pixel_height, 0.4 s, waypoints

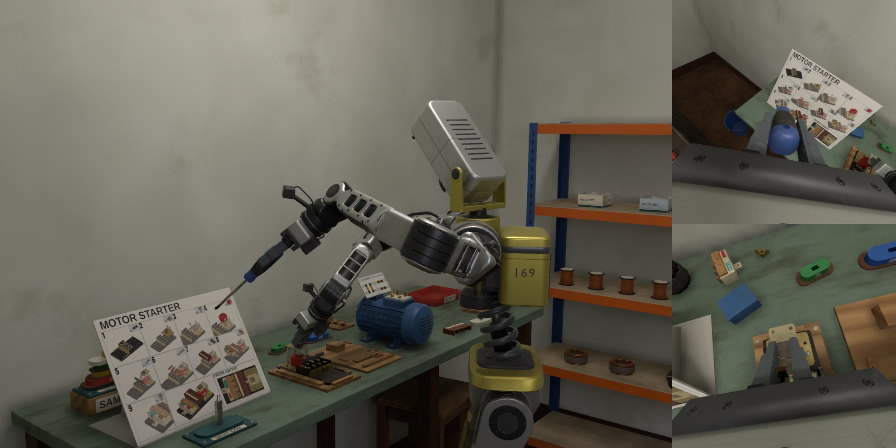R -108 623 1986, -47 77 43, 67 -1 74, 17. L -149 293 1510, -78 61 14, 18 0 98, 32. Base. Camera 717, 0 14 99, 100 0 0

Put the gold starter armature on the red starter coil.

R298344079500500500484 L266258424500500500491 B500500500
